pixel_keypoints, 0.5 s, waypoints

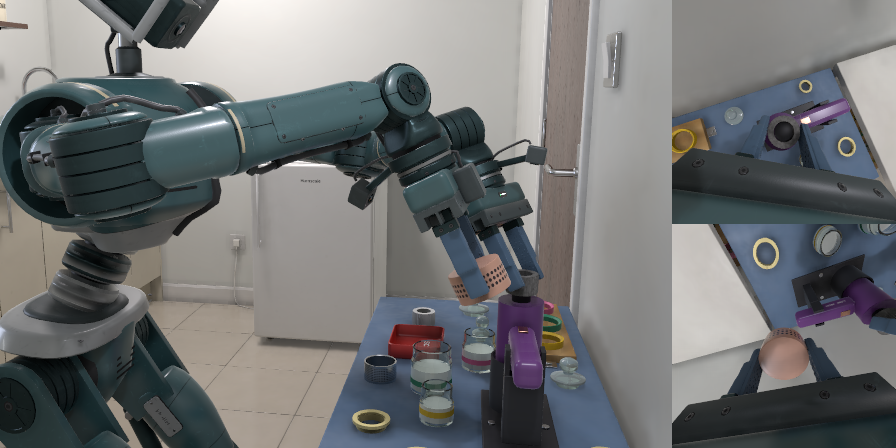R 151 56 770, 44 90 5, 27 -18 95, 56. L 242 67 934, 39 90 -18, -68 15 -72, 40. Base. Camera 435, 0 -98 -20

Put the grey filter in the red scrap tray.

R591425500637589506642566495 L645424496674555497695543494 B500500500
